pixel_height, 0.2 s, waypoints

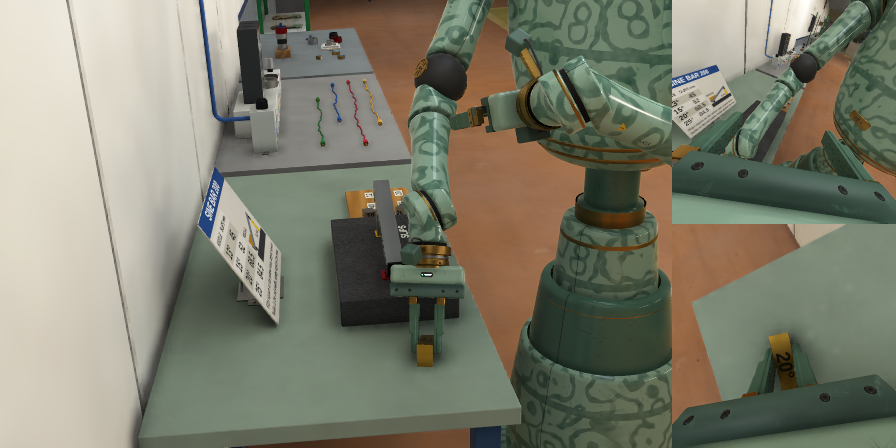R 100 655 1065, -9 87 -49, -98 0 18, 23. L 210 314 1120, -27 34 90, 95 -3 30, 110. Base. Camera 674, -2 39 92, 100 6 0

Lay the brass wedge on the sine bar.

R423309068500499500490 L495113360500500500500 B501500500
